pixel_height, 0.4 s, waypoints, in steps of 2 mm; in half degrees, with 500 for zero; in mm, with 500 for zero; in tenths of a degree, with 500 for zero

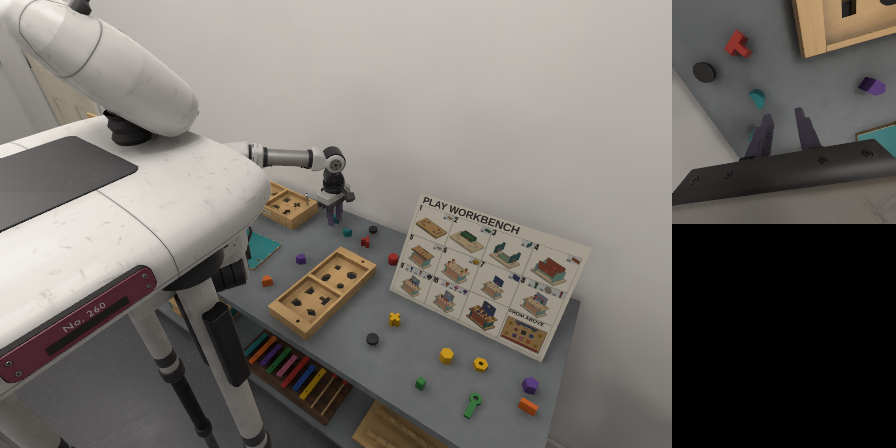R -23 742 998, -1 100 -1, -66 -1 -75, 31. Base. Camera 1651, -2 61 80, 100 3 0

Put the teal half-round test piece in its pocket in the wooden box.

R345221441501475499500
